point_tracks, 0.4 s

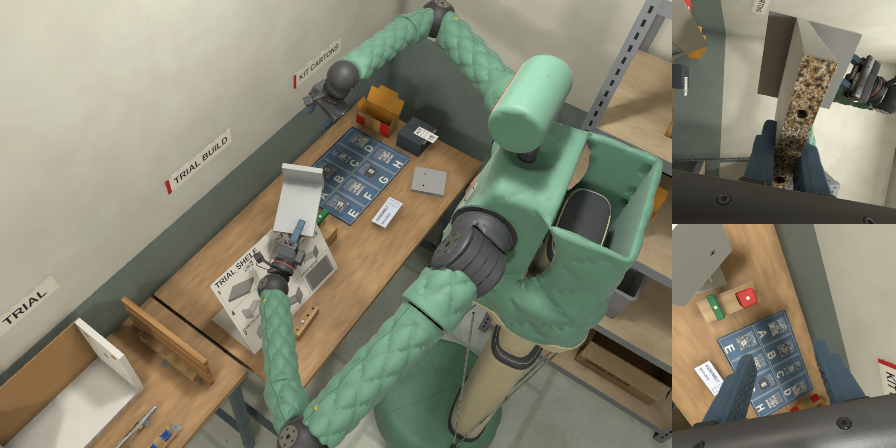R -53 -313 1770, -35 38 86, -66 -75 6, 54. L -102 5 1764, 37 -87 33, 0 -36 -93, 16. Base. Camera 2596, 4 -59 -81
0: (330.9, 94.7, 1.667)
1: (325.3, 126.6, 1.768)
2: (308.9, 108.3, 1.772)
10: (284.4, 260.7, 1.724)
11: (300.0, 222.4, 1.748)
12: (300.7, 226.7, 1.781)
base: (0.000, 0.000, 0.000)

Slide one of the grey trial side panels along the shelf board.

0: (339.4, 109.9, 1.632)
1: (328.1, 141.5, 1.728)
2: (317.7, 119.4, 1.740)
10: (284.4, 260.6, 1.725)
11: (300.2, 223.2, 1.754)
12: (300.6, 225.5, 1.773)
